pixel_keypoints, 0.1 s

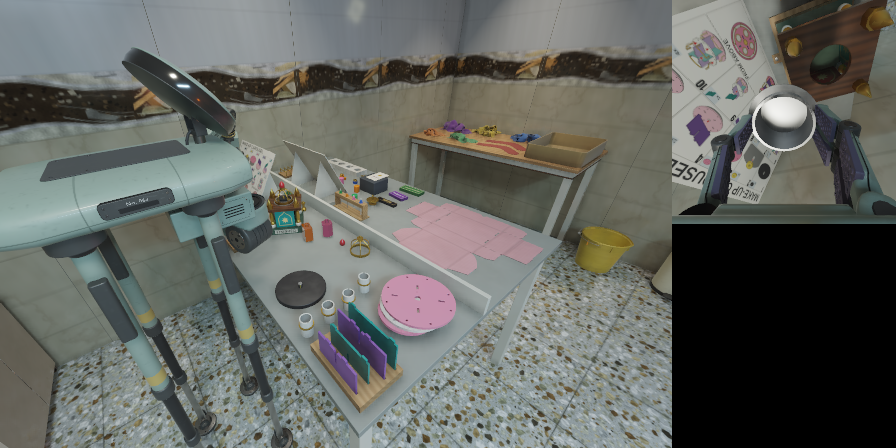R -517 -316 1391, -16 62 77, -94 15 -32, 71. Base. Camera 663, -4 -86 -51

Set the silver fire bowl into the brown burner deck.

R391373500402404497386406500 B500500500
